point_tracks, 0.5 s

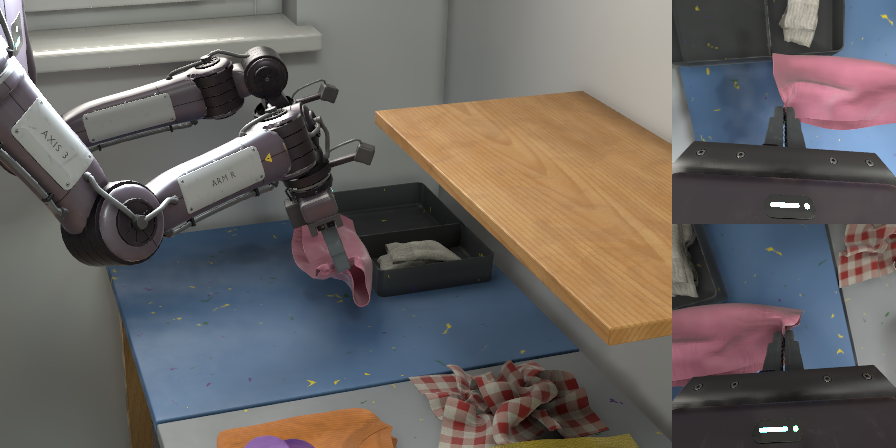R 7 53 1606, 33 86 39, 12 37 -92, 2. L -54 -49 1775, 27 86 44, 15 41 -90, 2. Base. Camera 845, 1 -91 -42
0: (311.3, 187.0, 1.559)
1: (338.9, 256.7, 1.616)
2: (340.8, 263.0, 1.596)
10: (279.2, 123.9, 1.722)
11: (301.9, 194.5, 1.765)
12: (300.1, 189.1, 1.785)
base: (0.000, 0.000, 0.000)

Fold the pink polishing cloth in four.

0: (293.6, 200.8, 1.561)
1: (318.5, 271.0, 1.618)
2: (319.9, 276.9, 1.600)
10: (264.4, 139.3, 1.727)
11: (283.7, 210.3, 1.770)
12: (282.3, 205.3, 1.788)
